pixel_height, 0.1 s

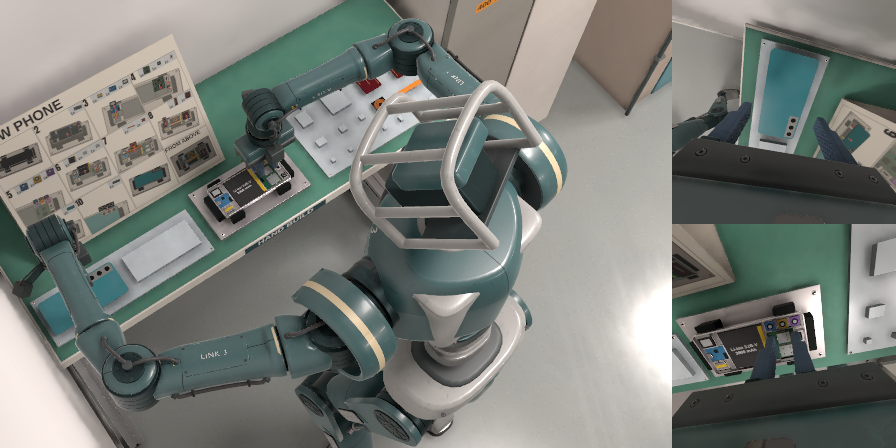R -80 1679 955, 0 100 0, 81 -1 59, 22. L -423 1648 677, 0 100 0, -59 0 80, 88. Base. Camera 1725, 3 90 44, 100 -4 0

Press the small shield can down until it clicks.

R266165043500500500479
